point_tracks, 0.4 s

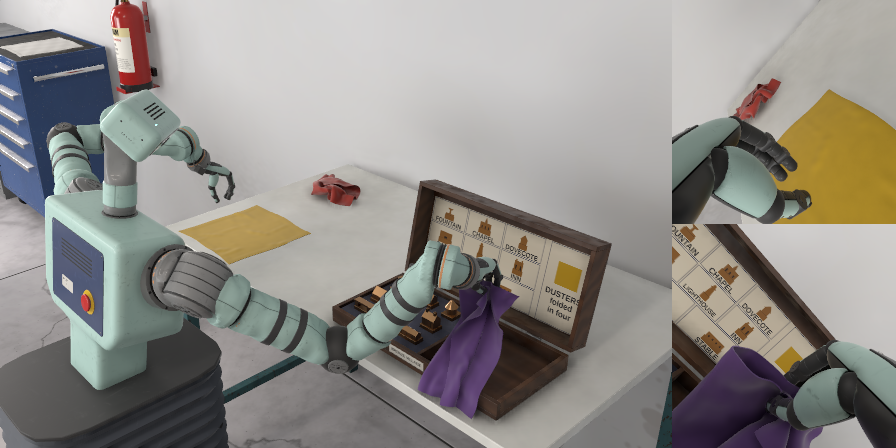R 294 133 1461, 31 72 62, 69 -62 37, 0, tips 15 39 103, 18 48 106, 3 43 104. L -309 -73 2046, 3 90 43, -76 30 -58, 20, tips 13 -23 104, 18 -55 105, 3 -56 105. Base. Camera 953, -3 -90 -43
0: (474.1, 248.6, 1.386)
1: (483.1, 295.1, 1.457)
2: (489.5, 288.3, 1.465)
3: (0.015, 0.039, 0.103)
4: (0.018, 0.048, 0.106)
5: (0.003, 0.043, 0.104)
10: (217.3, 154.8, 1.994)
11: (215.2, 198.3, 2.034)
12: (227.7, 194.2, 2.058)
13: (0.013, -0.023, 0.104)
14: (0.018, -0.055, 0.105)
15: (0.003, -0.056, 0.105)
base: (0.000, 0.000, 0.000)

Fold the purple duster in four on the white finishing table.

0: (471.6, 221.3, 1.360)
1: (475.2, 274.7, 1.423)
2: (482.0, 269.0, 1.432)
3: (0.014, 0.045, 0.101)
4: (0.017, 0.038, 0.102)
5: (0.004, 0.042, 0.104)
10: (217.3, 154.8, 1.994)
11: (215.2, 198.3, 2.035)
12: (227.6, 194.2, 2.058)
14: (0.018, -0.056, 0.105)
